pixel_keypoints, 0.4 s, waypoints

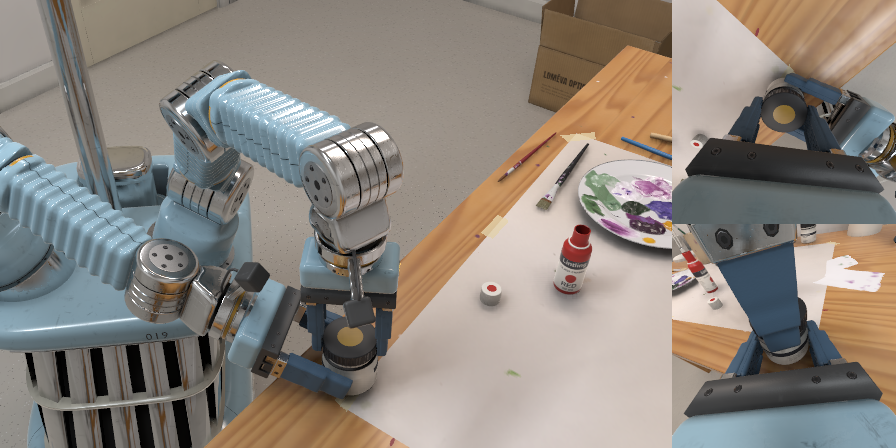R 11 153 833, 91 40 4, -24 63 -73, 61. L 15 122 806, 1 76 65, -99 -7 9, 58. Camera 683, 0 -76 -65

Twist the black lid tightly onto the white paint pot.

R412635502517663499502736507 L510547504480664503542672504
